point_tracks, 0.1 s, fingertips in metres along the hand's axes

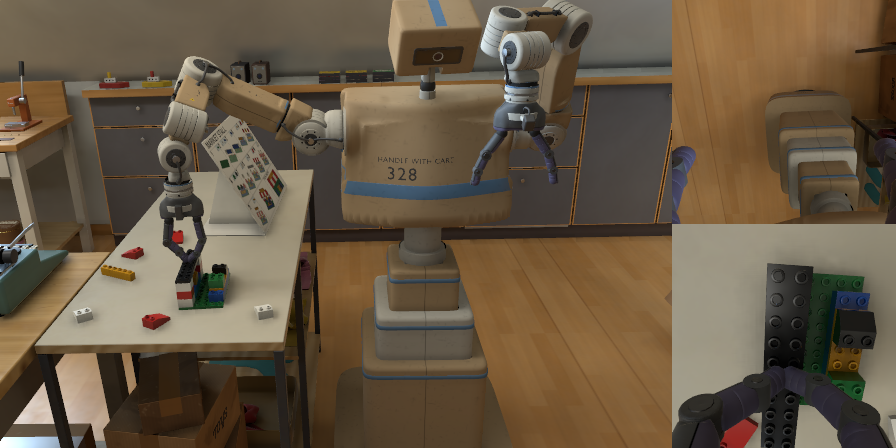R -330 73 1380, 3 93 37, 100 -6 7, 0, tips 0 -5 145, 0 5 146. L 342 -89 1186, 3 93 38, -100 2 4, 126, tips 0 75 146, 0 -74 147. Base. Camera 666, -3 -93 -38
0: (180.3, 205.2, 1.335)
1: (182.3, 256.0, 1.379)
2: (191.4, 255.4, 1.381)
3 thumb: (0.000, -0.005, 0.145)
4 index: (0.000, 0.005, 0.146)
10: (518.8, 114.5, 1.141)
11: (475.2, 177.5, 1.189)
12: (552.3, 175.9, 1.183)
13 thumb: (0.000, 0.075, 0.146)
14 index: (0.000, -0.074, 0.147)
base: (0.000, 0.000, 0.000)

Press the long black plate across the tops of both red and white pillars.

0: (180.0, 200.9, 1.332)
1: (182.3, 251.9, 1.376)
2: (191.4, 251.3, 1.378)
3 thumb: (0.000, 0.015, 0.133)
4 index: (0.000, -0.028, 0.124)
10: (518.7, 114.5, 1.141)
11: (475.1, 177.4, 1.189)
12: (552.2, 175.9, 1.183)
